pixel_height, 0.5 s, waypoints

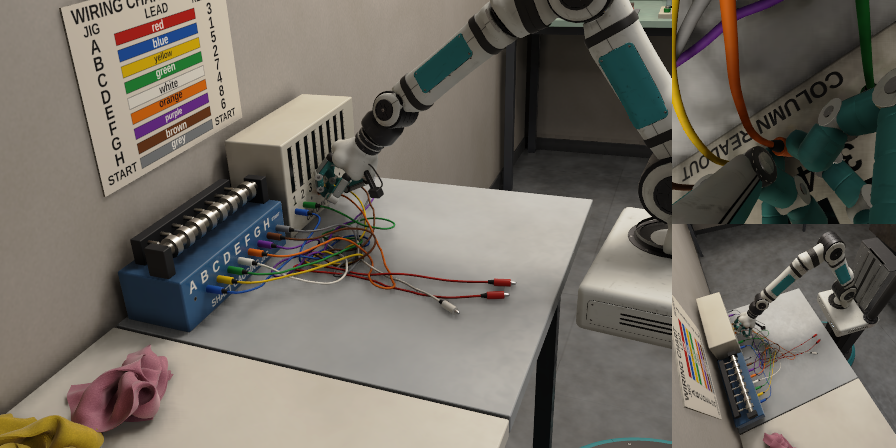R -67 615 1434, -59 76 27, -69 -65 32, 17, tips 0 28 100, 26 -8 108, 11 0 137, -11 1 137, -26 -9 108. Camera 666, -3 43 90, 100 8 0

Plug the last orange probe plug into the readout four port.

R329191051500500500507t500500500i500500500m503511502r497511502l500500501
